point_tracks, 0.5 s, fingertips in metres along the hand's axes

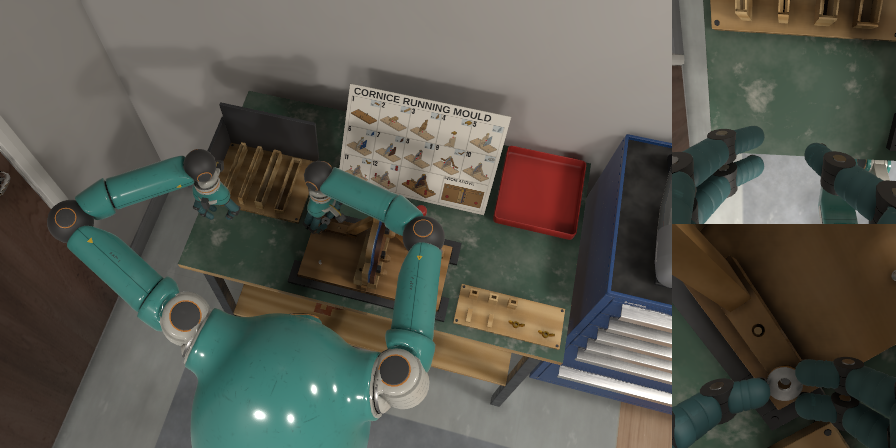R -27 -7 1858, 6 46 88, -71 64 -29, 15, tips 0 -17 129, 12 15 131, -12 14 130. L -294 -27 1740, 4 44 90, 96 22 -15, 28, tips 0 23 146, 12 -22 147, -12 -22 147. Base. Camera 1718, -3 -44 -90
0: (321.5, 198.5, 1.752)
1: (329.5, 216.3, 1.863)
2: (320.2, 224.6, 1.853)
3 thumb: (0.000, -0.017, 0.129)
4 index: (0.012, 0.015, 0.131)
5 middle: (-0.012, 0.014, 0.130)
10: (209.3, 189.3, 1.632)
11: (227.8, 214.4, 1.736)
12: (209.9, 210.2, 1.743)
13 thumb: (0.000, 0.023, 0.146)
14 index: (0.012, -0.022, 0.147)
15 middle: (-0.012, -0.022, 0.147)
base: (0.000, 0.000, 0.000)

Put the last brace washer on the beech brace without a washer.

0: (321.3, 199.7, 1.754)
1: (327.5, 218.9, 1.863)
2: (322.1, 223.6, 1.858)
3 thumb: (0.000, -0.014, 0.128)
4 index: (0.012, 0.012, 0.129)
5 middle: (-0.012, 0.012, 0.129)
10: (209.3, 189.3, 1.633)
11: (227.8, 214.4, 1.737)
12: (210.0, 210.3, 1.744)
15 middle: (-0.012, -0.021, 0.146)
